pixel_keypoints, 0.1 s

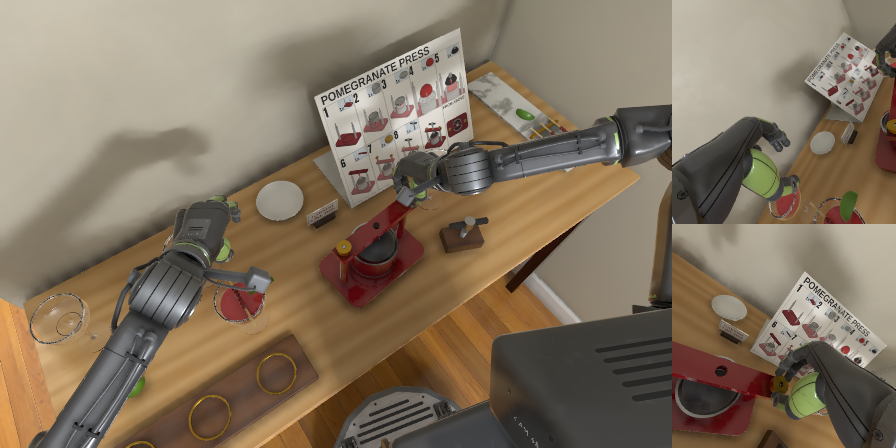R 150 -59 862, 2 50 87, -45 -77 45, 21, tips 15 28 124, 24 65 125, 6 64 125, -10 42 56, -22 41 51. L -178 19 695, 2 20 98, 0 98 -20, 44, tips 15 -18 124, 24 -77 125, 7 -76 125, -10 -41 66, -21 -40 59. Base. Camera 915, -2 -50 -87

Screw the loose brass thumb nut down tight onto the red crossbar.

R580399500572462503571447496t500525491i497486495m500487494r500500500l501499500 L370493500392544500394488500t500500500i500500500m500500500r500500500l500500500 B500500500
